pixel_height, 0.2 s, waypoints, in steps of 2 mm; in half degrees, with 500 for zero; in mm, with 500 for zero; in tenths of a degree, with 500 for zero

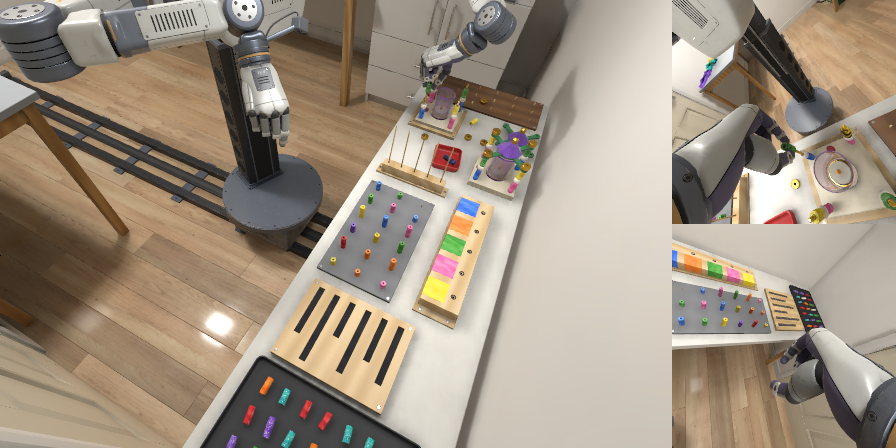R -101 507 589, 0 100 0, 38 0 -92, 17, tips 15 24 125, 15 69 126, 6 43 74, -10 40 66, -22 39 60. L 283 585 903, 0 100 1, 93 1 -37, 2, tips 15 -35 124, 16 -59 125, 7 -45 63, -10 -42 56, -22 -41 51. Base. Camera 1517, 3 81 58, 100 -4 0

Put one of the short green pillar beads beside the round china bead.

R278133505500500500501t500500500i500500500m500500500r500500500l500500499 L428086461500500500498t500491497i501508498m500501501r500500500l500500500 B500500500
